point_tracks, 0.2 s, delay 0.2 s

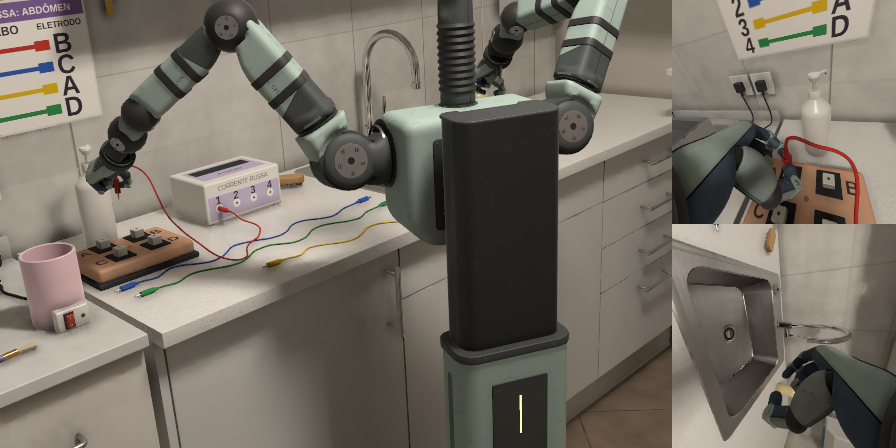R 374 -312 2002, 44 59 68, -75 -17 63, 12, tips 14 22 91, 15 57 91, 5 36 62, -9 33 55. L -440 -71 1666, 17 56 81, 98 -4 -18, 3, tips 14 -26 90, 16 -45 92, 5 -38 53, -8 -37 47. Base. Camera 614, -8 -94 -33
0: (473.9, 57.5, 1.920)
1: (496.0, 94.0, 1.991)
2: (484.4, 93.1, 2.012)
3: (0.014, 0.022, 0.091)
4: (0.015, 0.057, 0.091)
5: (0.005, 0.036, 0.062)
6: (-0.009, 0.033, 0.055)
10: (91.1, 149.7, 1.568)
11: (121.0, 187.1, 1.664)
12: (110.4, 187.6, 1.668)
13: (0.014, -0.026, 0.090)
14: (0.016, -0.045, 0.092)
15: (0.005, -0.038, 0.053)
16: (-0.008, -0.037, 0.047)
base: (0.000, 0.000, 0.000)

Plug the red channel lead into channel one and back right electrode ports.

0: (474.0, 57.4, 1.920)
1: (496.1, 94.0, 1.991)
2: (484.3, 93.1, 2.011)
3: (0.015, 0.021, 0.090)
4: (0.015, 0.056, 0.091)
5: (0.006, 0.036, 0.062)
10: (95.8, 151.2, 1.592)
11: (125.5, 185.9, 1.690)
12: (116.3, 186.5, 1.694)
13: (0.015, -0.035, 0.085)
14: (0.018, -0.035, 0.086)
